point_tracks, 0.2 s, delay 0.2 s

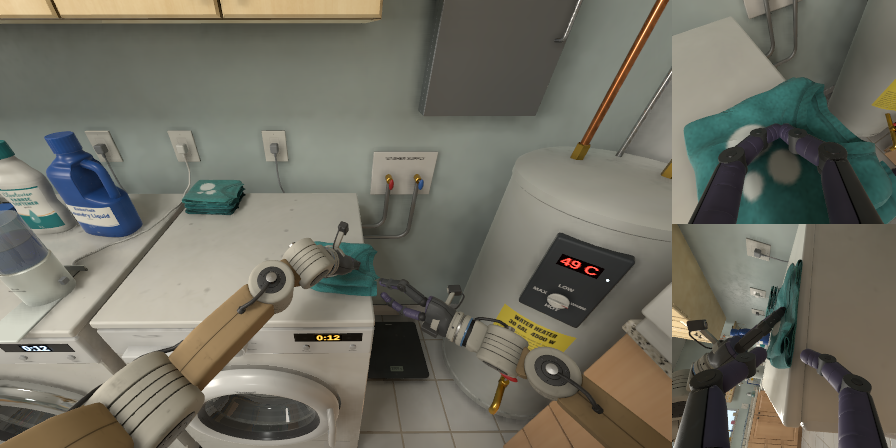R 114 151 608, -77 -31 56, 18 73 65, 35, tips 0 -26 146, 0 26 147. L 30 90 684, 34 9 94, 88 32 -35, 0, tips 0 2 146, 0 -8 148. Base. Head -3 36. Camera 493, 0 -81 -58
0: (437.2, 316.3, 0.541)
1: (384.5, 282.3, 0.590)
2: (385.9, 296.3, 0.627)
3: (0.000, -0.026, 0.146)
4: (0.000, 0.026, 0.147)
10: (330.0, 259.8, 0.571)
11: (350.2, 259.6, 0.680)
12: (343.2, 256.8, 0.687)
13: (0.000, 0.002, 0.146)
14: (0.000, -0.008, 0.148)
base: (0.000, 0.000, 0.000)
head: (-0.050, 0.621)

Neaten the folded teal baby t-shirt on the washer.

0: (433.2, 306.9, 0.554)
1: (380.8, 276.6, 0.597)
2: (380.6, 288.2, 0.627)
3: (0.000, -0.022, 0.147)
4: (0.000, 0.021, 0.147)
10: (330.0, 260.2, 0.572)
11: (350.2, 260.1, 0.681)
12: (343.1, 257.2, 0.688)
13: (0.000, -0.018, 0.134)
14: (0.000, 0.024, 0.128)
